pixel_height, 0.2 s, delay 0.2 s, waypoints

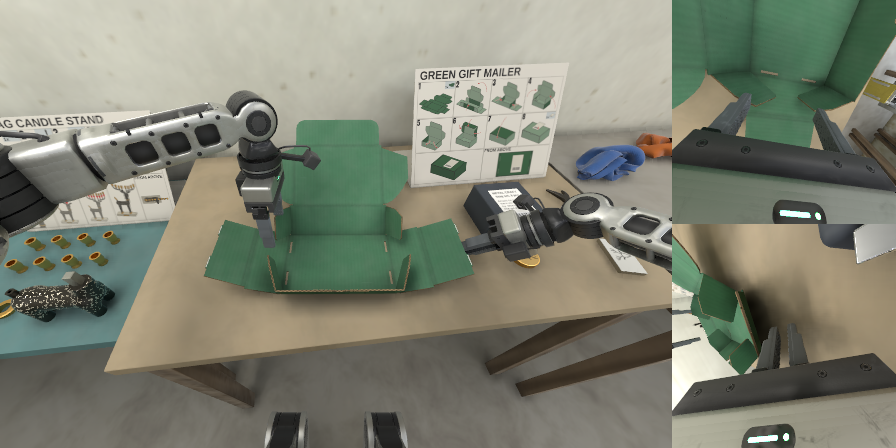R 276 452 322, -70 70 17, 71 71 1, 12. L -125 381 332, 0 99 -14, 0 -14 -99, 87. Base. Head 0 49. Camera 485, 0 75 66, 100 0 0

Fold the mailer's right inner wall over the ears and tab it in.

R459248034500501500500 L273236090514500500501 B500500500
